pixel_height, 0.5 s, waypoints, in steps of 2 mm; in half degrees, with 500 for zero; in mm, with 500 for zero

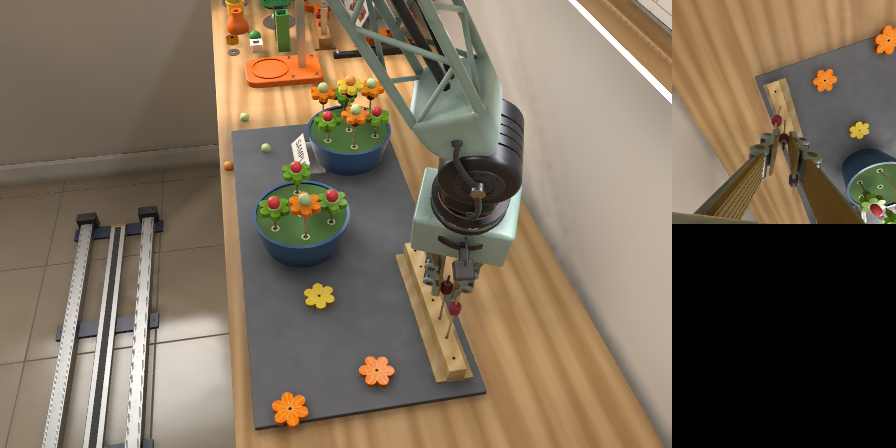R 176 710 577, 7 96 27, -97 0 26, 18. Camera 1648, 1 71 70, 100 -1 0

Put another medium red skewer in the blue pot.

R438226516500500500496
